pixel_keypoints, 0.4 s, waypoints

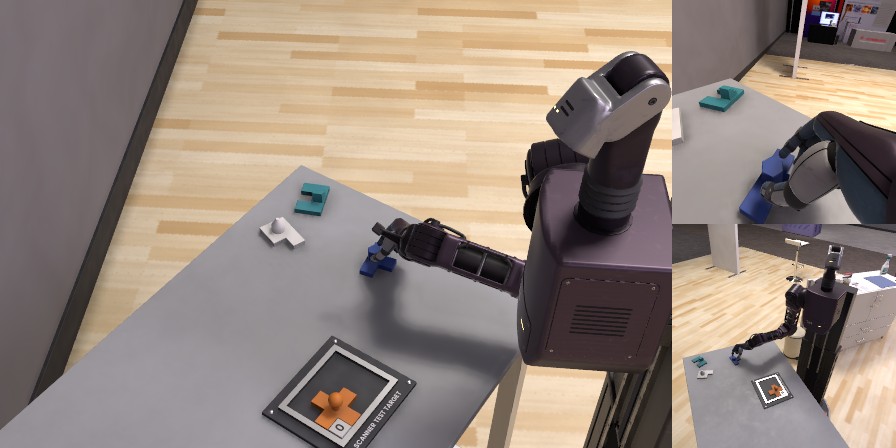R 81 48 1743, -53 48 70, 30 -66 69, 19, tips 13 17 104, 13 61 105, 5 36 62, -9 34 56, -18 33 50. Base. Camera 1282, -1 -72 -69

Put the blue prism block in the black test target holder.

R575495504537548506541532502t499506500i500492500m500500500r500500500l500500500 B500500500
